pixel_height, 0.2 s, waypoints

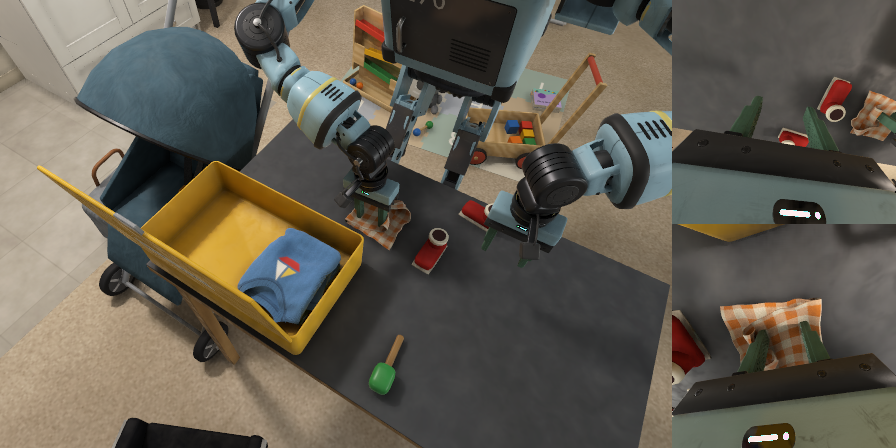R 82 788 564, 7 100 -5, -85 8 52, 45. L 312 664 396, 0 100 -1, -85 0 52, 58. Base. Camera 806, 0 82 57, 100 0 0

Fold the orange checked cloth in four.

R373218015500500501515 L504251142500500500500 B500501500
